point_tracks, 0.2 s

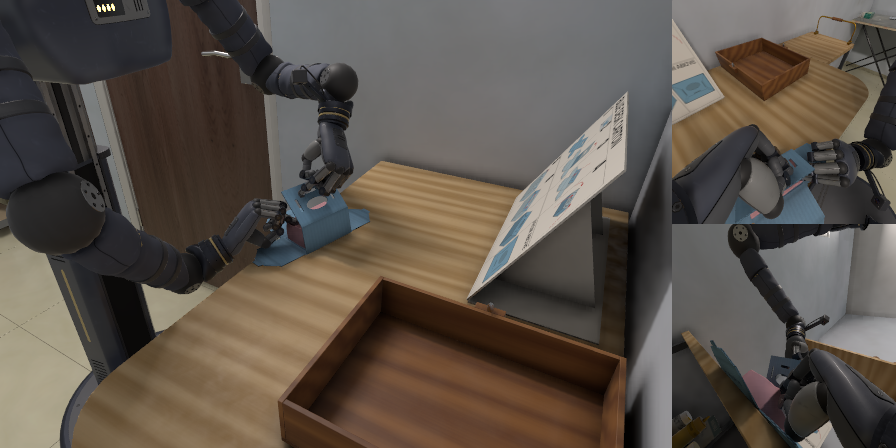R -83 -3 867, 94 7 34, 12 -99 -11, 0, tips 22 45 80, 17 48 125, 6 43 74, -10 40 66, -22 39 60. L -60 -60 846, -56 77 31, -51 -62 60, 0, tips 22 -44 80, 18 -45 124, 6 -43 74, -10 -40 66, -22 -39 60. Base. Camera 478, 0 -86 -51
0: (229.4, 216.8, 0.826)
1: (291.9, 226.6, 0.868)
2: (293.0, 216.5, 0.866)
3: (0.022, 0.045, 0.080)
4: (0.017, 0.048, 0.125)
5: (0.006, 0.043, 0.074)
6: (-0.010, 0.040, 0.066)
7: (-0.022, 0.039, 0.060)
10: (339.0, 138.9, 0.808)
11: (300.8, 188.1, 0.852)
12: (305.7, 194.2, 0.840)
13: (0.022, -0.044, 0.080)
14: (0.018, -0.045, 0.124)
15: (0.006, -0.043, 0.074)
16: (-0.010, -0.040, 0.066)
17: (-0.022, -0.039, 0.060)
base: (0.000, 0.000, 0.000)

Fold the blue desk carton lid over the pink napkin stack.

0: (229.7, 217.5, 0.826)
1: (292.1, 227.6, 0.868)
2: (293.2, 217.4, 0.866)
4: (0.019, 0.041, 0.122)
7: (-0.022, 0.039, 0.059)
10: (337.7, 144.0, 0.830)
11: (299.4, 193.1, 0.864)
12: (304.0, 198.5, 0.850)
13: (0.022, -0.045, 0.081)
14: (0.017, -0.047, 0.124)
